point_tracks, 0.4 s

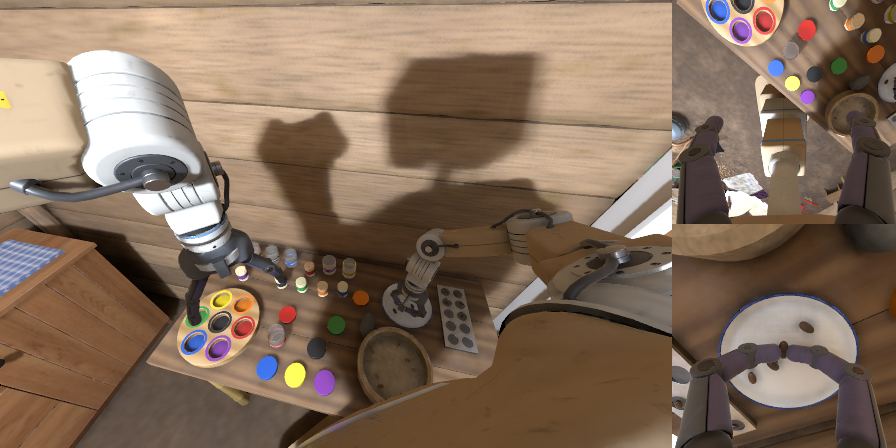R 230 287 750, 0 74 67, -75 -44 49, 4, tips 0 -11 129, 0 10 130. L -165 126 390, 0 74 67, 85 -35 39, 126, tips 0 75 146, 0 -74 147. Base. Head -32 42. Camera 746, 0 -74 -67
0: (411.9, 289.2, 0.670)
1: (407.1, 311.0, 0.744)
2: (400.5, 306.4, 0.756)
3: (0.000, -0.011, 0.129)
4: (0.000, 0.010, 0.130)
10: (215.6, 249.7, 0.310)
11: (279.8, 276.6, 0.419)
12: (194.3, 317.1, 0.362)
13: (0.000, 0.075, 0.146)
14: (0.000, -0.074, 0.147)
base: (0.000, 0.000, 0.000)
head: (-0.557, 0.732)

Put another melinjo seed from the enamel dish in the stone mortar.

0: (412.3, 289.3, 0.659)
1: (406.7, 311.0, 0.735)
2: (401.3, 307.2, 0.745)
3: (0.000, -0.007, 0.127)
4: (0.000, 0.003, 0.127)
10: (215.5, 249.7, 0.310)
11: (279.8, 276.5, 0.419)
12: (194.3, 317.1, 0.362)
